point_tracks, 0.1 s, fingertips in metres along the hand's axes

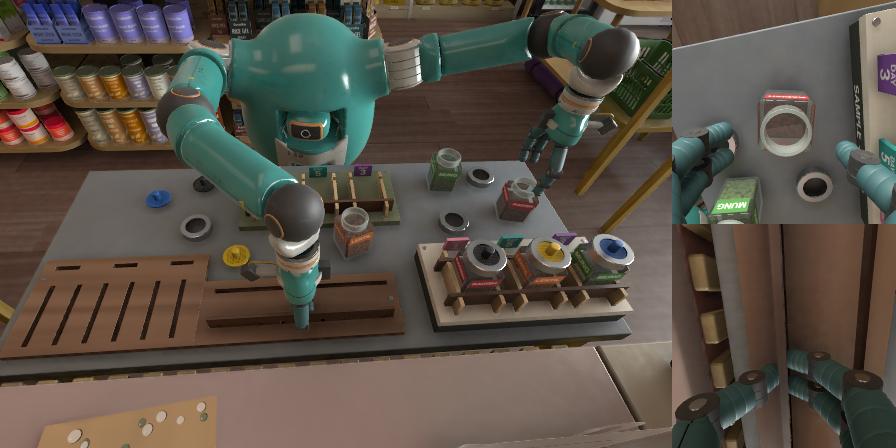R -57 150 594, -3 70 71, -8 -71 70, 0, tips 0 -10 144, 12 8 146, -12 8 146. L 403 -107 712, -4 64 77, -16 75 -64, 82, tips 0 51 145, 12 -49 147, -12 -49 147. Base. Camera 595, 4 -63 -77
0: (298.2, 268.7, 0.509)
1: (301.6, 317.1, 0.587)
2: (301.5, 306.5, 0.601)
3 thumb: (0.000, -0.010, 0.144)
4 index: (0.012, 0.008, 0.146)
5 middle: (-0.012, 0.008, 0.146)
10: (566.0, 118.8, 0.620)
11: (538.9, 187.6, 0.679)
12: (528.7, 154.5, 0.745)
13 thumb: (0.000, 0.051, 0.145)
14 index: (0.012, -0.049, 0.147)
15 middle: (-0.012, -0.049, 0.147)
base: (0.000, 0.000, 0.000)

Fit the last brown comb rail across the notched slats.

0: (297.7, 261.8, 0.495)
1: (301.2, 312.3, 0.573)
2: (301.1, 301.7, 0.587)
3 thumb: (0.000, 0.019, 0.126)
4 index: (0.012, -0.016, 0.133)
5 middle: (-0.012, -0.015, 0.134)
10: (566.1, 118.8, 0.620)
11: (539.0, 187.7, 0.679)
12: (528.8, 154.4, 0.745)
13 thumb: (0.000, 0.050, 0.146)
